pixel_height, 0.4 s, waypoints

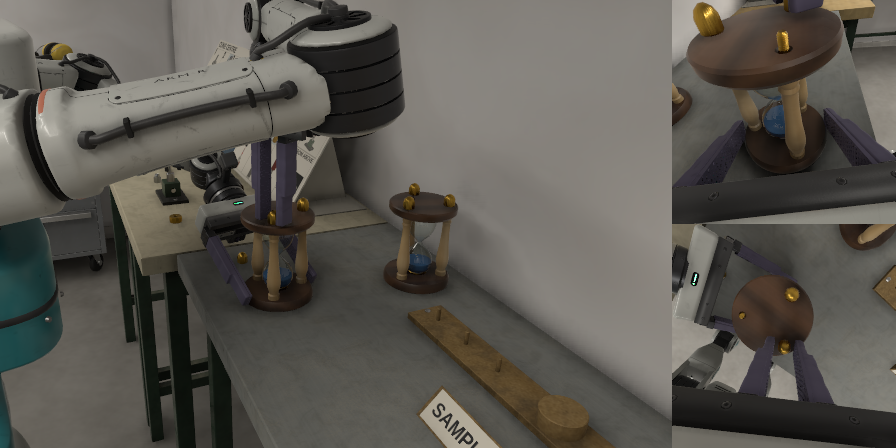R -75 299 756, 0 100 -1, 83 0 -56, 27. L -71 434 795, 54 50 -68, -78 0 -62, 109. Base. Camera 453, 2 38 92, 100 -4 0

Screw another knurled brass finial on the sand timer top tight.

R273212154500497500473 L277283019500500500491 B500500500
